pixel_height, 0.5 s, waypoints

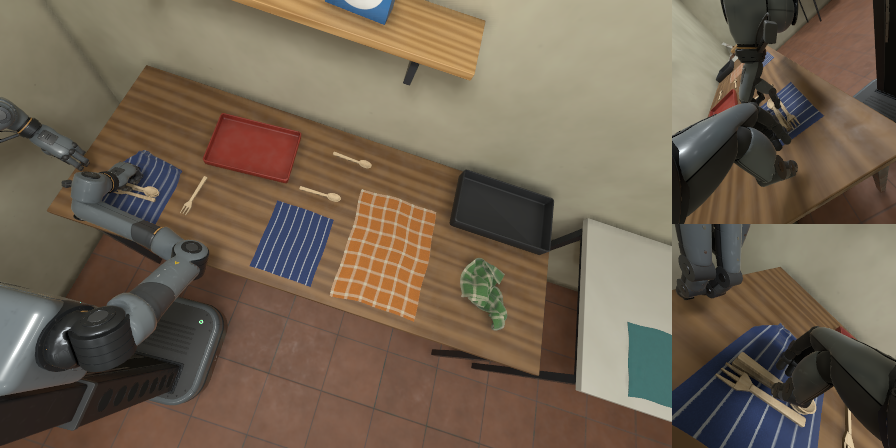R -579 1104 511, 0 100 0, 23 0 97, 20, tips 17 28 124, 25 65 125, 6 65 125, -13 40 67. L -744 1061 553, 1 100 -1, -95 1 33, 26, tips 17 -26 123, 25 -68 124, 6 -68 124, -13 -40 66. Base. Camera 1146, 11 94 33, 99 -11 0

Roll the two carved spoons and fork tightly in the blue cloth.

R129182059500496500500t500500500i500500500m500499500r500500500 L075165084500500500501t500501500i500500500m500499501r500500500 B500500500
